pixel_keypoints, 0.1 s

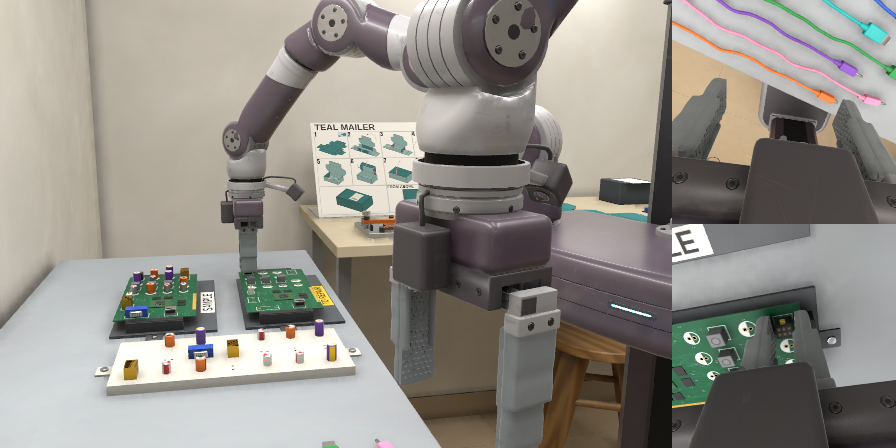R -159 72 1147, -1 98 19, -20 -19 96, 19. L 82 110 414, 0 98 19, -48 -17 86, 94. Base. Camera 319, 0 -98 -19

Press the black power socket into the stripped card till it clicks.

R411451498 L630480500 B500500500
